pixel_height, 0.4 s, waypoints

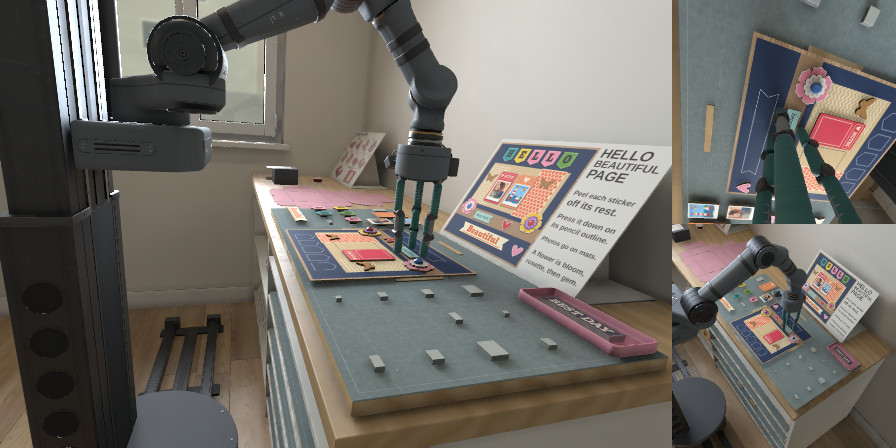R 167 211 694, -1 100 -1, -26 -2 -96, 42. Base. Camera 251, 2 25 97, 100 -7 0

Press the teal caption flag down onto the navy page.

R408242047500499500478 B500500500
